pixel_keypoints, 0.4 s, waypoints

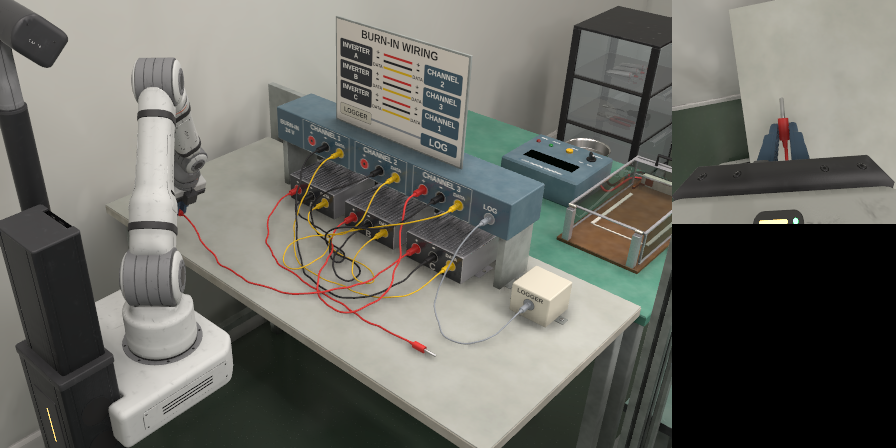R -427 -38 2167, -27 60 75, 77 -34 54, 14. Camera 1173, -1 -85 -53

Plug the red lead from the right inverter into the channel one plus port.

R370400488368441497376440490
